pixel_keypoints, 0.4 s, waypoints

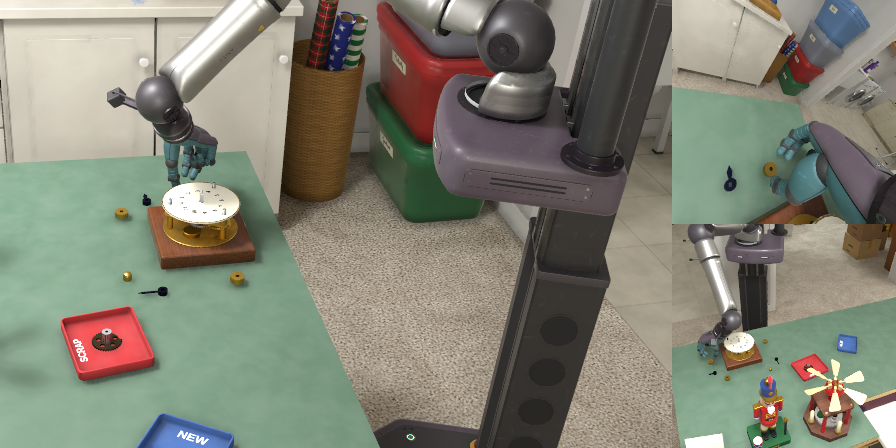R -279 -86 1806, -13 83 54, 40 -46 79, 30, tips 15 24 124, 24 70 125, 7 69 125, -10 40 66, -21 39 59. Base. Camera 977, 11 -84 -54

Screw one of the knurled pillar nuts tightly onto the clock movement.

R348360509340454510352439507t500500500i500500499m500500500r500500500l500500501 B500500500
